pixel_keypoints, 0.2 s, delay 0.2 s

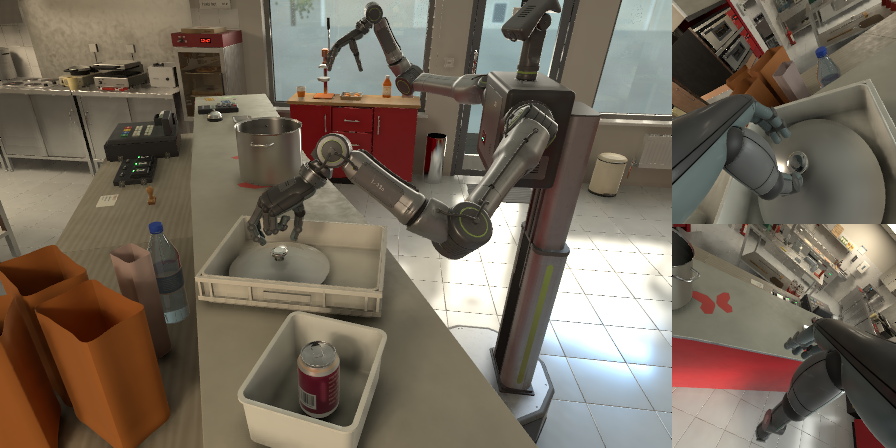R 40 -681 1901, 0 89 46, -99 -7 13, 114, tips 18 -13 147, 25 124 148, 5 125 149, -15 125 145, -33 123 122. L -137 27 1029, -9 86 50, 96 -6 28, 57, tips 18 -18 148, 28 -93 149, 8 -93 149, -12 -48 79, -25 -47 71. Camera 607, 0 -89 -46

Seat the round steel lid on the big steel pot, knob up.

R508222500523267500493266500 L443469515456533513427536516t500501500i500500501m500500500r500500500l501500500
